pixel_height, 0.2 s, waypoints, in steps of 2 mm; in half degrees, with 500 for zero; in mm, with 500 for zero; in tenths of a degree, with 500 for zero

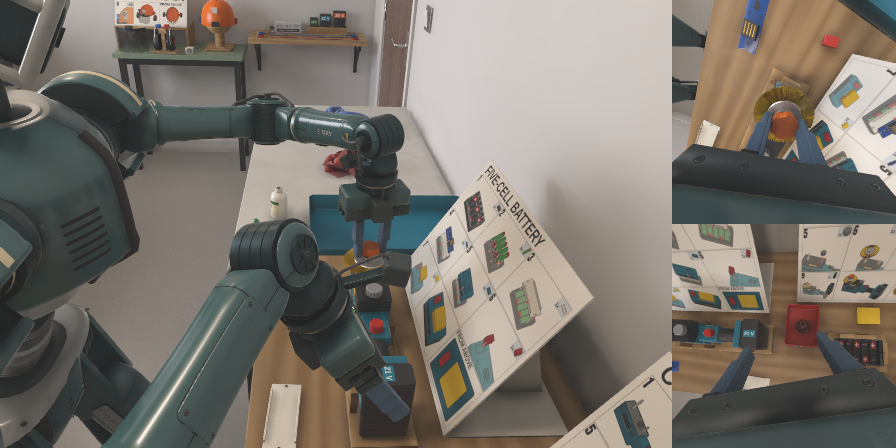R 63 433 408, 51 84 16, 30 0 -95, 88. L 78 503 766, 0 100 0, 96 0 28, 34. Base. Camera 1511, 2 51 86, 100 -4 0

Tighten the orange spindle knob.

L369247504500559500466 B500500500
